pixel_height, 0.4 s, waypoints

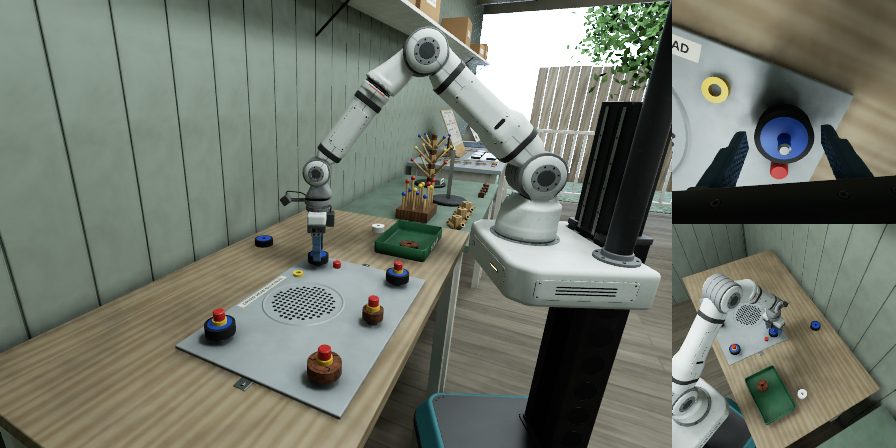R -43 405 952, 0 100 0, 3 0 100, 70. Base. Camera 448, 1 32 95, 100 -2 0

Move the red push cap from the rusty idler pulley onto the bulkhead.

R320241079500500500464 B500500500
